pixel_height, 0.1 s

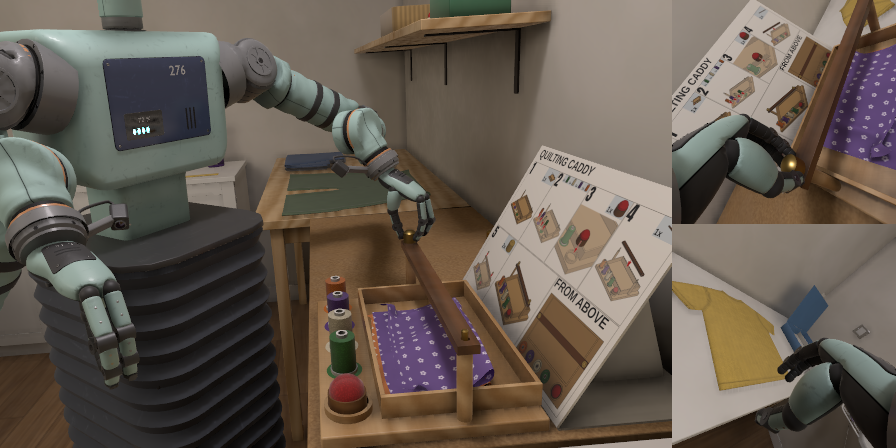R -206 229 393, 16 97 -20, 62 -26 -74, 45, tips 13 10 105, 18 68 105, 3 68 105. L 110 286 870, -1 100 -2, -89 0 46, 15, tips 13 -25 104, 18 -53 105, 4 -52 105. Base. Camera 424, -2 29 96, 100 7 0

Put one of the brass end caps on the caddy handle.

R111363195500500500500t500500500m500500500 L409233138500500500486t501494499i499505499m500502500 B500500500
